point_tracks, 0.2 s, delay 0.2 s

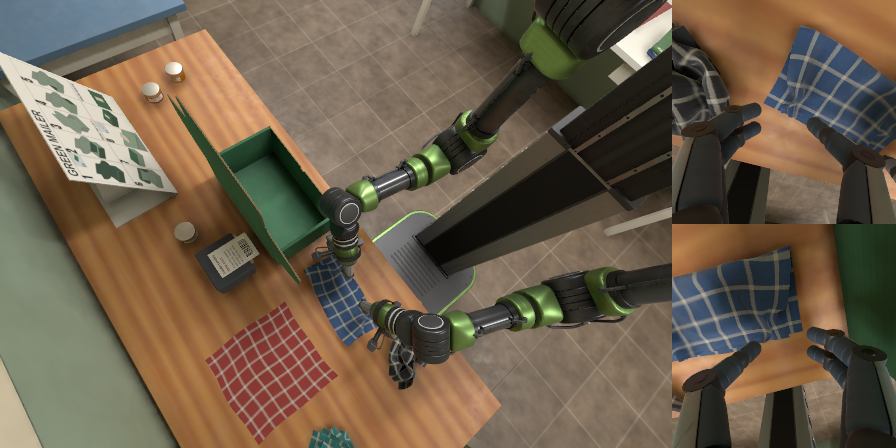R 9 97 888, -12 32 94, -37 -89 26, 50, tips 0 -34 145, 12 33 147, -12 33 147. L 108 256 846, -12 32 94, -78 -61 11, 50, tips 0 34 145, 12 -33 147, -12 -33 147. Base. Camera 934, 12 -32 -94
0: (344.6, 246.8, 0.775)
1: (343.0, 268.8, 0.879)
2: (333.7, 246.1, 0.897)
3: (0.000, -0.034, 0.145)
4: (0.012, 0.033, 0.147)
5: (-0.012, 0.033, 0.147)
10: (387.2, 316.2, 0.733)
11: (364.5, 309.6, 0.850)
12: (385.2, 326.4, 0.842)
13: (0.000, 0.034, 0.145)
14: (0.012, -0.033, 0.147)
15: (-0.012, -0.033, 0.147)
base: (0.000, 0.000, 0.000)

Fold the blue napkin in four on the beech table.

0: (345.9, 244.4, 0.756)
1: (344.4, 267.7, 0.859)
2: (334.4, 243.5, 0.878)
3: (0.000, -0.036, 0.145)
4: (0.012, 0.035, 0.147)
5: (-0.012, 0.035, 0.147)
10: (390.3, 315.8, 0.713)
11: (366.2, 308.7, 0.830)
12: (388.3, 326.6, 0.822)
13: (0.000, 0.036, 0.146)
14: (0.012, -0.035, 0.147)
15: (-0.012, -0.035, 0.147)
